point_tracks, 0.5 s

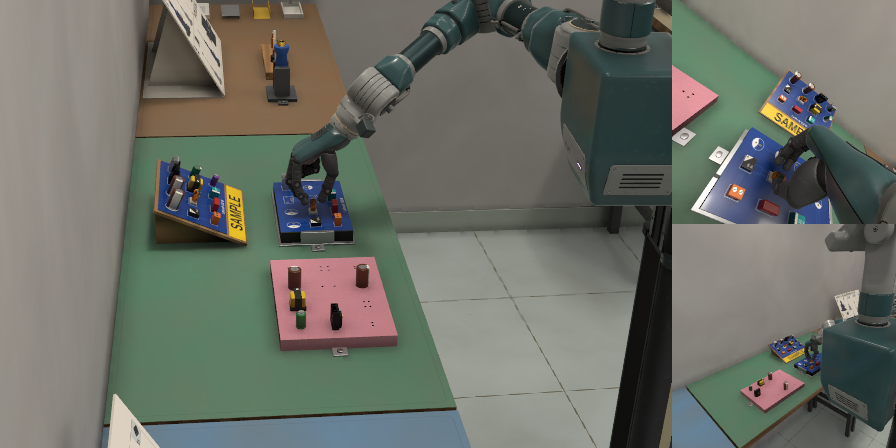R -43 -51 2052, -2 89 45, -100 0 -5, 15, tips 14 31 124, 23 61 126, 6 61 125, -10 41 58, -22 41 53. Base. Camera 954, 3 -89 -46
0: (312.7, 134.4, 1.997)
1: (321.3, 195.1, 2.053)
2: (302.1, 195.0, 2.051)
3: (0.014, 0.031, 0.124)
4: (0.023, 0.061, 0.126)
5: (0.006, 0.061, 0.125)
6: (-0.010, 0.041, 0.058)
7: (-0.022, 0.041, 0.053)
base: (0.000, 0.000, 0.000)

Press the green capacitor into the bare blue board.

0: (309.6, 150.3, 1.885)
1: (321.6, 213.9, 1.941)
2: (295.6, 214.2, 1.938)
3: (0.015, 0.027, 0.125)
4: (0.023, 0.067, 0.126)
5: (0.006, 0.067, 0.126)
6: (-0.010, 0.040, 0.065)
7: (-0.021, 0.040, 0.058)
